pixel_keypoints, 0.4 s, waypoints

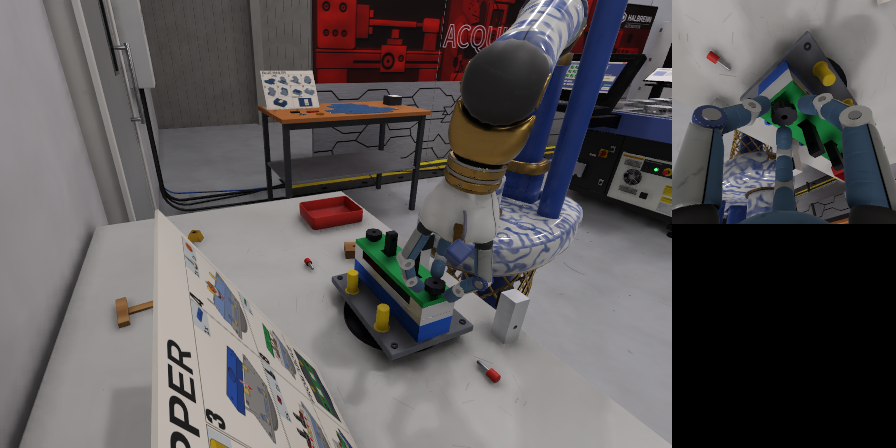R 134 76 470, -9 82 57, -66 -47 59, 32, tips 0 -24 147, 21 12 146, -21 12 146. Base. Camera 394, 2 -90 -44

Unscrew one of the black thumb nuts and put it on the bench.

R625469501599600496597567506t500506499i496498500m503498500 B500500500
